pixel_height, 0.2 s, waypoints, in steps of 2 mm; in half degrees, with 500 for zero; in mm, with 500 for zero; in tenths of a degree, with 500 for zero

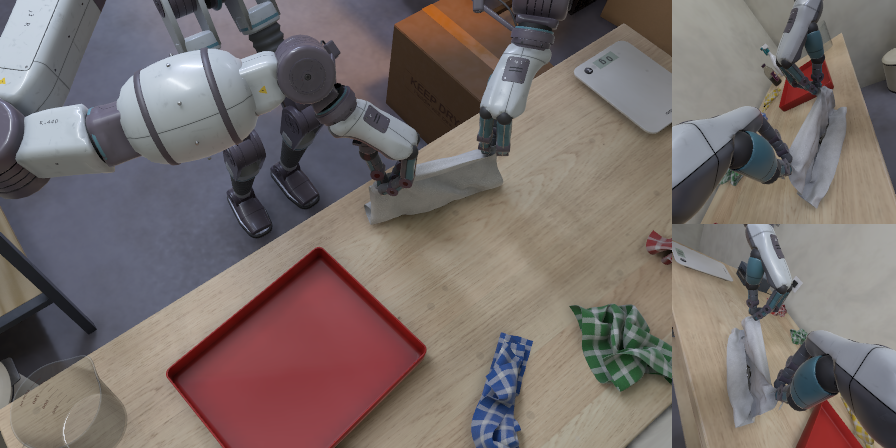R 85 806 548, 7 99 -14, 94 -11 -32, 0, tips 23 50 153, 32 65 155, 7 55 151. L 272 805 630, 7 99 -14, 38 11 92, 0, tips 22 -53 153, 30 -69 155, 4 -59 154. Base. Camera 1790, 0 87 50, 100 0 0

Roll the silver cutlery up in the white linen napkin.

R381174488496500499500t503534484i496475488m500494497 L485136488496500499500t504466484i499522490m503510495 B500500500
